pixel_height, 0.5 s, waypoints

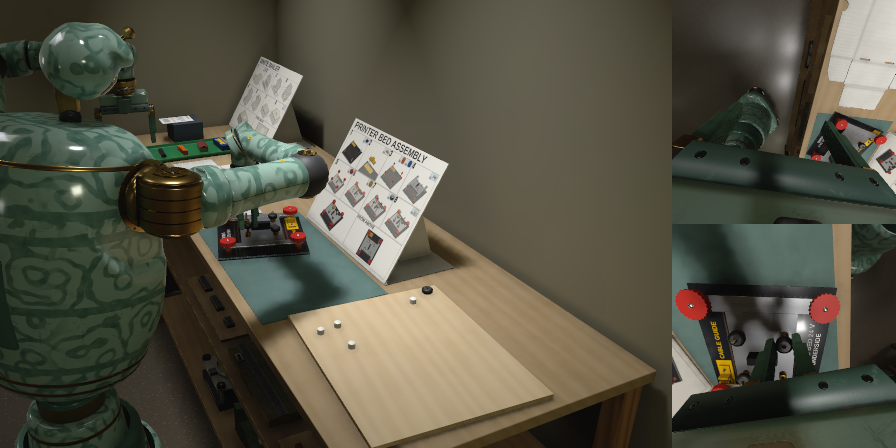R -212 655 1462, 0 100 0, -91 0 -42, 23. L -518 481 1579, 0 100 0, 94 0 34, 110. Base. Camera 720, 0 41 91, 100 -1 0

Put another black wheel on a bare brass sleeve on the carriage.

R247227051500500500477 L127139239
